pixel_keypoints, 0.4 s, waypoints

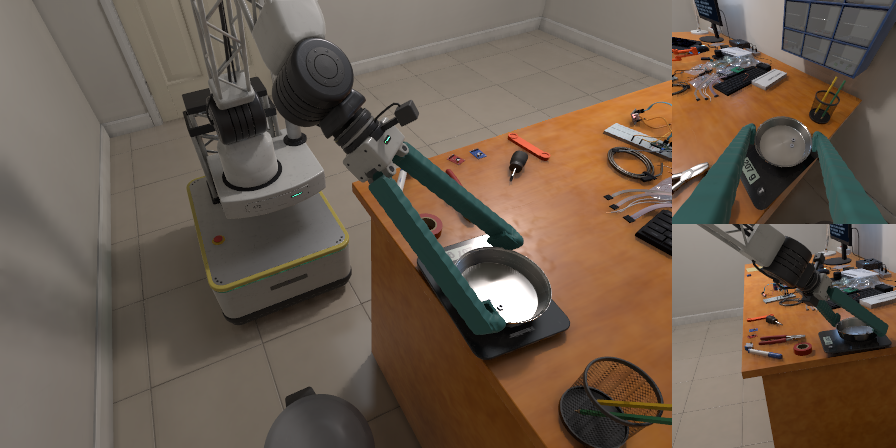R 257 86 630, 71 67 21, -44 66 -61, 147. Camera 589, -7 -70 -71

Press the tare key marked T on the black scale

R611504500669520510647651488
